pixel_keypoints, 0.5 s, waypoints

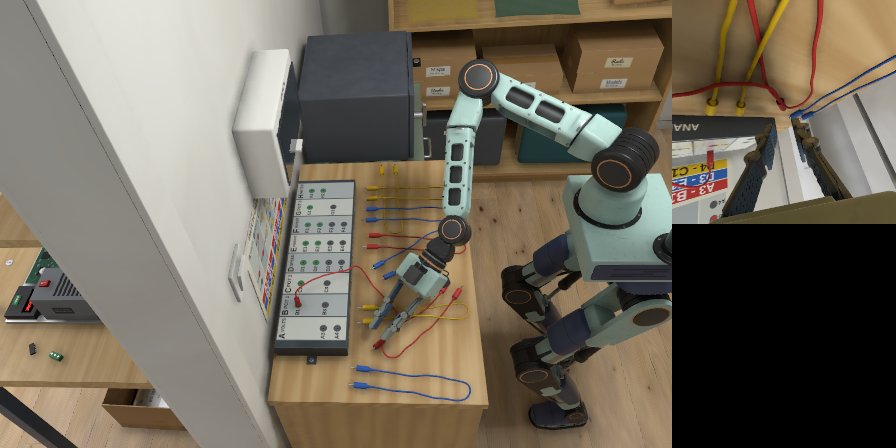R 111 242 1347, -58 81 14, 64 55 -53, 28. Base. Camera 2005, -10 -65 -75

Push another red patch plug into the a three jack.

R576592505539644504553663504 B500500500
